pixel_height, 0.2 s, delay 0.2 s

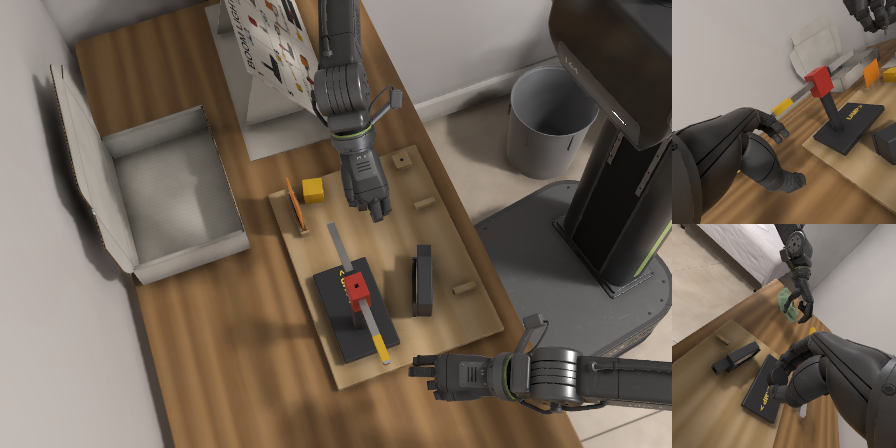R -16 1074 589, 1 100 1, 28 1 -96, 20, tips 13 22 105, 19 55 105, 5 54 105, -8 35 48, -18 35 43. L 70 1140 340, -30 92 24, 95 31 1, 52, tips 13 -7 104, 20 -71 105, 5 -72 105, -9 -34 55, -18 -33 50. Base. Camera 1289, -6 89 46, 100 7 0

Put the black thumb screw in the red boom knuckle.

R356262249499490500485t502522493i498488497m500490496r500501499l500499501 L438368148500500500499t500500500i500500500m500500500r500500500l501500499 B500500500
